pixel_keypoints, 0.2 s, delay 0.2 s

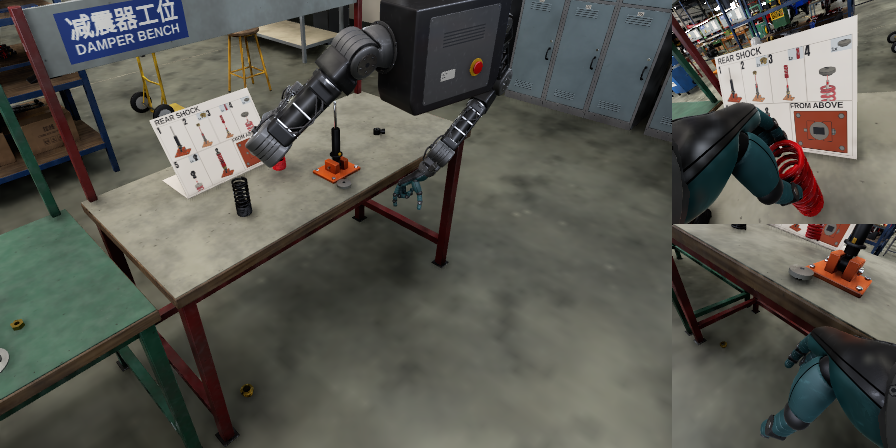R 262 -72 1711, -2 96 29, -89 -15 43, 52, tips 15 1 125, 15 92 125, 6 44 74, -10 41 66. L -225 -326 1710, 0 62 78, 99 11 -9, 46, tips 15 -13 125, 24 -74 126, 6 -74 126, -10 -41 58. Base. Camera 1748, -3 -80 -60

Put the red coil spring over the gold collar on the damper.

R572422500578472502561468499t500500500i500500500m500500500r500500500 L419303466430345469416344466t503465492i498517496m500517494r500499498 B500500500
